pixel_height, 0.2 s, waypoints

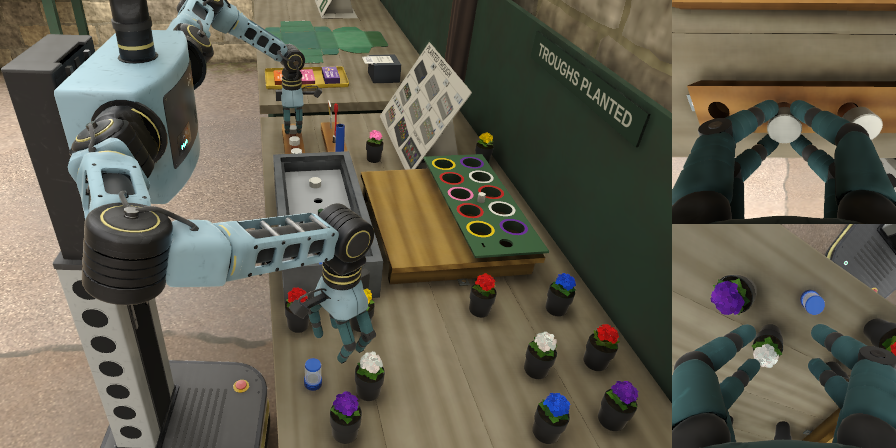R 22 710 657, 0 100 0, -60 0 80, 48, tips 19 -33 131, 19 32 131, -19 32 131, -19 -32 131. L -117 799 1619, 0 100 0, 13 0 -99, 10, tips 19 13 131, 19 -13 132, -19 -12 132, -19 14 132. Base. Camera 862, 1 59 81, 100 -2 0

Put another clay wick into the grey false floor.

R338337153500500500501t500500500i500501501m500501501r500499501 L292118094500500500490t500496498i500510496m500509496r500489496 B499500500
